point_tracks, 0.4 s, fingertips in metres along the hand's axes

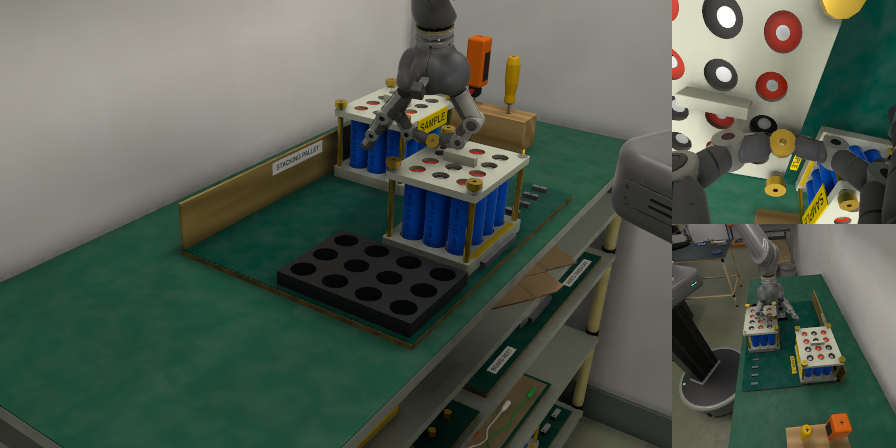R 161 -134 1290, 6 82 57, -91 -20 37, 17, tips 0 -23 158, 30 105 172, 0 18 160, -30 106 172. Base. Camera 623, 2 -89 -45
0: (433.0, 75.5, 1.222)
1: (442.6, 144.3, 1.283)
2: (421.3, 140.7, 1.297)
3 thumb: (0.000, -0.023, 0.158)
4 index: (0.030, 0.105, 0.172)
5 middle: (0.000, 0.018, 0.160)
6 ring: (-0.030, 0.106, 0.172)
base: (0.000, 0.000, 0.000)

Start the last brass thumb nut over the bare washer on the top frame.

0: (441.9, 69.2, 1.269)
1: (436.7, 143.1, 1.284)
2: (423.8, 141.1, 1.291)
3 thumb: (0.000, -0.016, 0.155)
4 index: (0.030, 0.101, 0.174)
5 middle: (0.000, 0.007, 0.155)
6 ring: (-0.030, 0.109, 0.169)
